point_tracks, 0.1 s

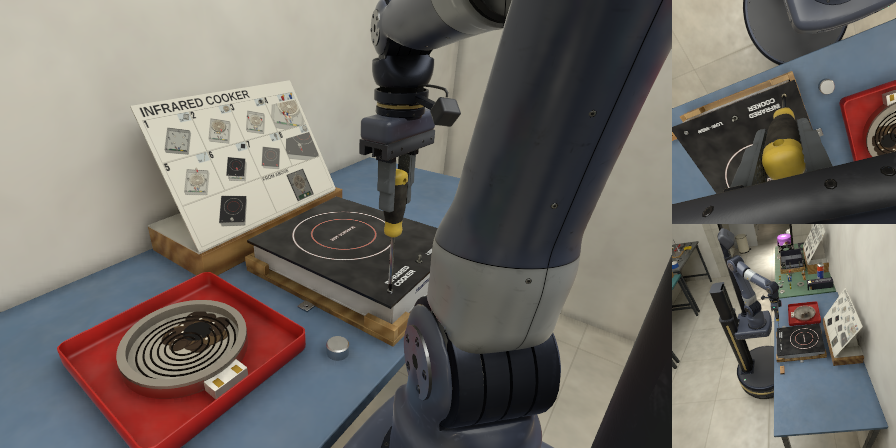R 86 -37 603, 1 90 44, -68 32 -65, 31. Base. Camera 466, 0 -89 -45
0: (399.0, 112.9, 0.551)
1: (404.5, 192.3, 0.620)
2: (383.5, 202.4, 0.587)
base: (0.000, 0.000, 0.000)

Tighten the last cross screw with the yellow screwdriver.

0: (399.1, 109.2, 0.549)
1: (402.8, 190.2, 0.615)
2: (385.6, 198.3, 0.587)
